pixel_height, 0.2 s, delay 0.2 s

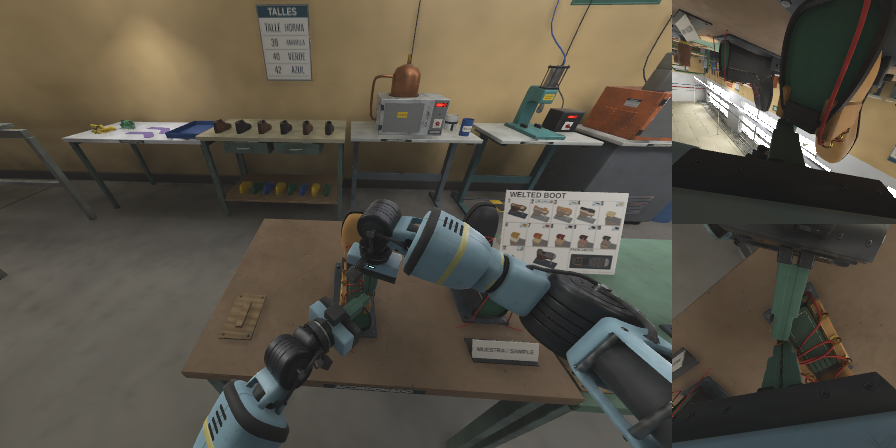R 83 464 350, 0 100 0, -92 0 40, 1. L 66 468 320, 73 10 67, -68 -1 74, 0. Base. Camera 614, 0 60 80, 100 0 0

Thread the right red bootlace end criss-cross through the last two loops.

R369288150500500500515 L362300146500500500500 B500500500
